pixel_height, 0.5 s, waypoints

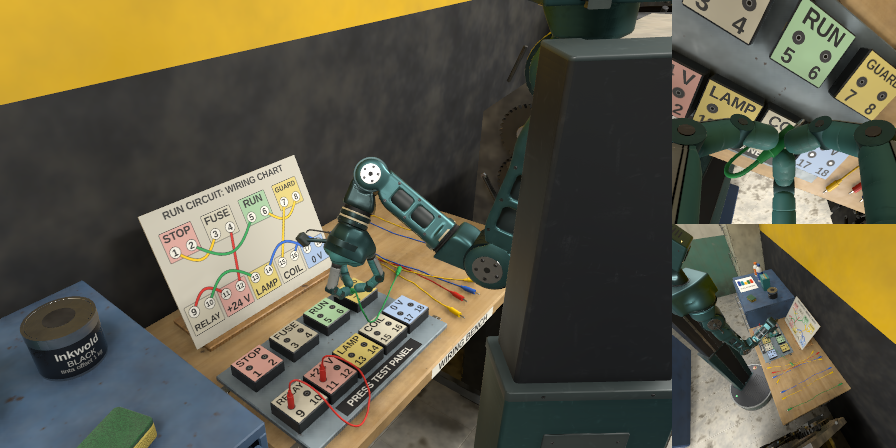R 4 628 852, -1 100 7, 64 -5 77, 9, tips 0 -14 136, 8 5 135, -13 7 136. Base. Camera 757, -2 48 87, 100 4 0

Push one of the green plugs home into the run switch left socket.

R344323044492484498491t500503498i501501502m504496497 B500500500
